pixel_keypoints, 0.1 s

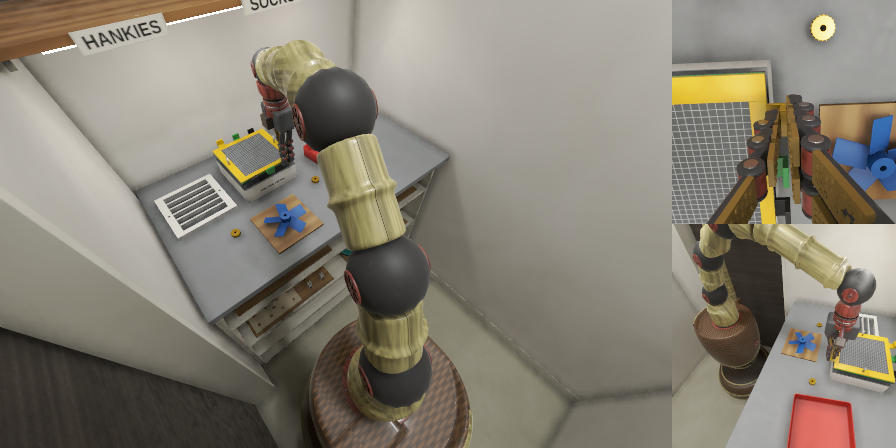R -163 -217 894, 0 59 80, 66 61 -45, 5. Base. Camera 1513, 0 -60 -80

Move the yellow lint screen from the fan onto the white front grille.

R443348495448395493450399498 B500500500
